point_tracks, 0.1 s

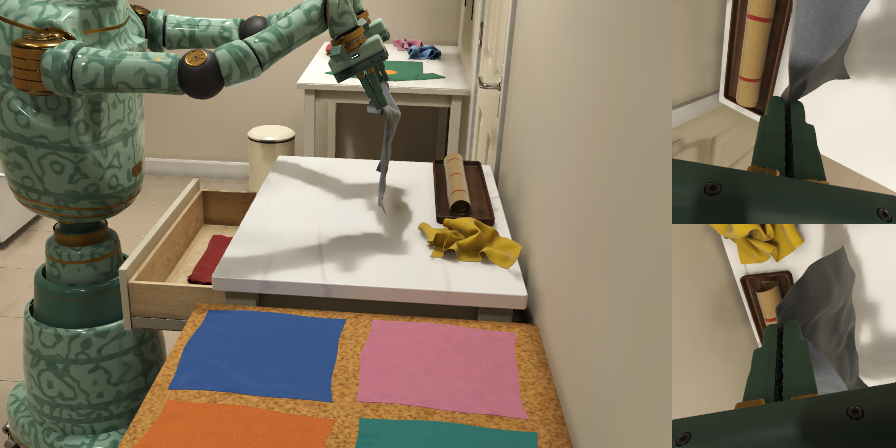R 89 -247 1542, 46 84 30, -88 39 25, 2. L 107 -340 1769, 45 84 30, -89 39 26, 2. Base. Camera 1461, 2 -92 -38
0: (352.0, 46.9, 1.506)
1: (383.8, 98.4, 1.539)
2: (373.9, 103.2, 1.545)
10: (358.2, 28.6, 1.733)
11: (376.9, 78.1, 1.772)
12: (385.6, 73.9, 1.766)
base: (0.000, 0.000, 0.000)

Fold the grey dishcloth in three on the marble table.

0: (352.0, 47.0, 1.506)
1: (383.3, 98.7, 1.540)
2: (374.4, 103.0, 1.545)
10: (358.1, 28.6, 1.733)
11: (377.3, 77.9, 1.772)
12: (385.1, 74.1, 1.767)
